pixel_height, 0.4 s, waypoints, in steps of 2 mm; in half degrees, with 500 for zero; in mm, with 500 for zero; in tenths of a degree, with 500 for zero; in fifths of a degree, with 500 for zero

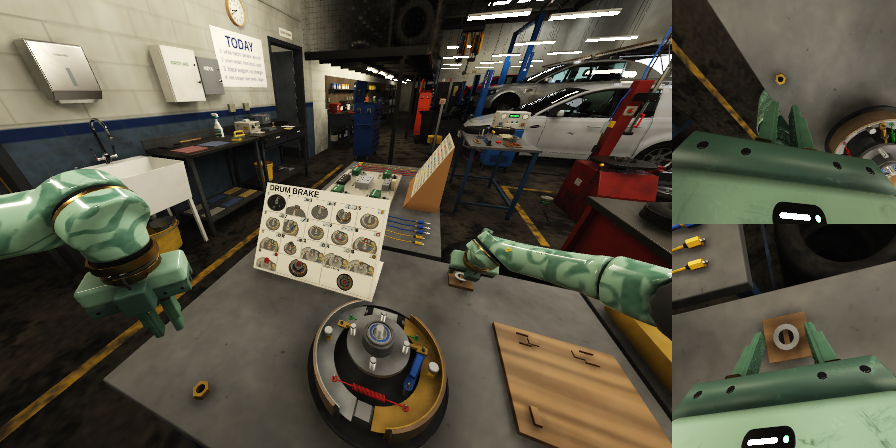R 401 492 531, 21 82 53, 93 -1 -36, 56. L -272 325 230, 0 100 1, 89 0 46, 16. Base. Head 0 31. Camera 1394, 0 51 86, 100 0 0

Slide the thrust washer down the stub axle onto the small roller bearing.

R461274445 L167323535 B500500500
